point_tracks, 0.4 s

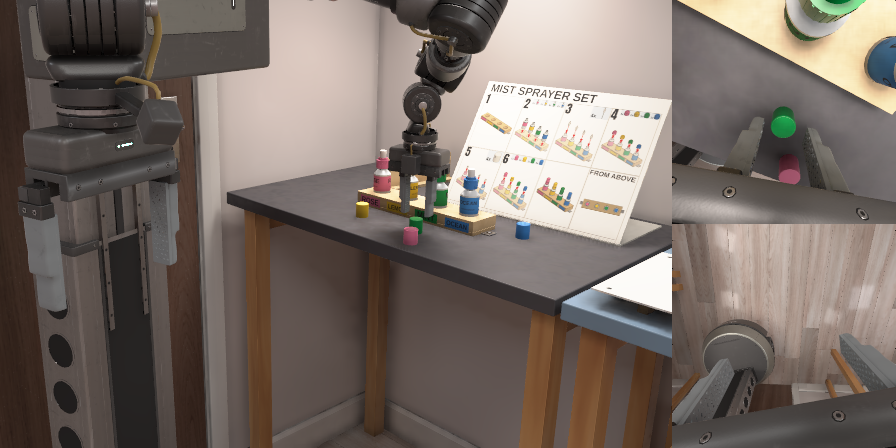R -183 38 609, -1 96 29, -52 24 -82, 110. L 160 -31 1465, -1 96 29, 84 17 -52, 41. Base. Camera 447, 1 -96 -29
0: (100.0, 123.3, 0.574)
1: (167.2, 247.3, 0.663)
2: (45.5, 294.5, 0.556)
10: (418.6, 147.4, 1.430)
11: (430.1, 209.8, 1.449)
12: (402.3, 204.9, 1.481)
base: (0.000, 0.000, 0.000)

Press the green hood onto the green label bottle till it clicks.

0: (100.5, 123.0, 0.574)
1: (167.6, 247.0, 0.663)
2: (46.0, 294.0, 0.556)
10: (417.8, 163.1, 1.439)
11: (420.0, 223.2, 1.469)
12: (410.4, 221.3, 1.480)
